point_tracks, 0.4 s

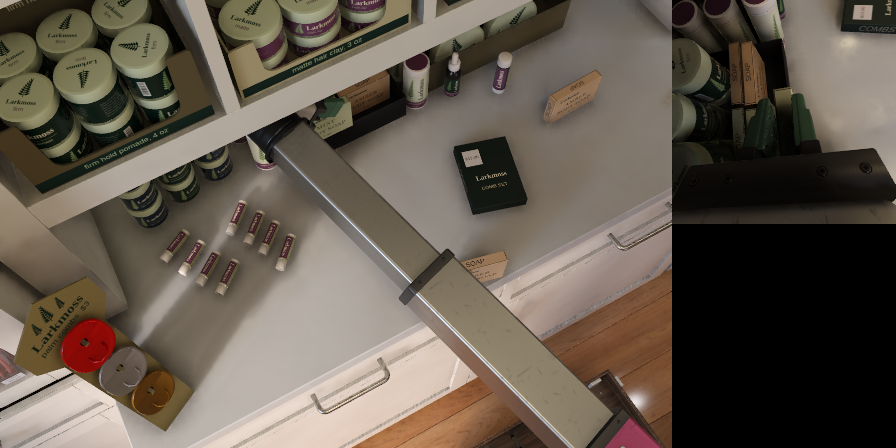R -10 -216 1217, 74 -8 66, 46 78 -43, 19. Camera 2041, -8 -44 -89
0: (274.6, 97.8, 1.137)
1: (324.2, 93.2, 1.225)
2: (334.1, 108.5, 1.208)

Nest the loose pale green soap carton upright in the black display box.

0: (271.1, 92.4, 1.147)
1: (320.8, 88.9, 1.234)
2: (329.7, 102.6, 1.220)
